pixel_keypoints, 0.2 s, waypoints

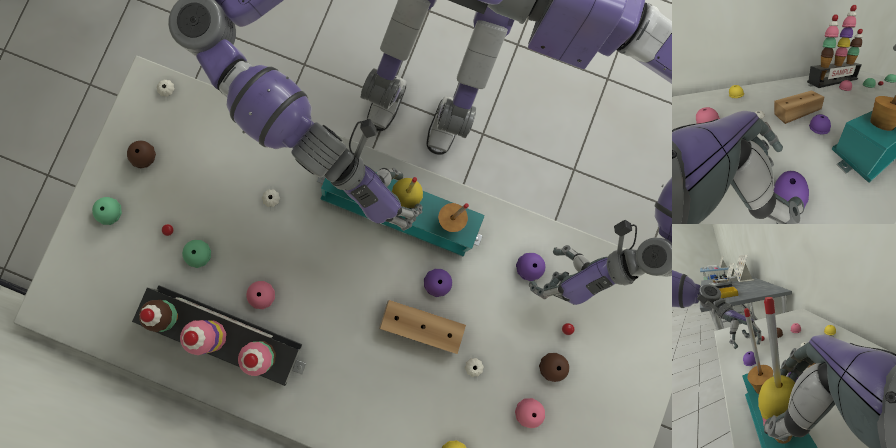R 128 -54 1343, 53 -11 84, 39 91 -13, 53, tips 15 11 124, 24 78 125, 6 79 126, -11 43 56. L 412 87 1441, -46 -24 86, 60 -79 10, 44, tips 15 -6 120, 15 -88 121, 7 -44 74, -10 -40 66. Base. Camera 2256, 0 -13 -99

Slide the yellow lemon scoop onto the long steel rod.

R536462499559426500577483499t500499500i500503500m500502500r500500500 L753593500716547500699582501t499500500i500501499m500500500r500500499 B500500500
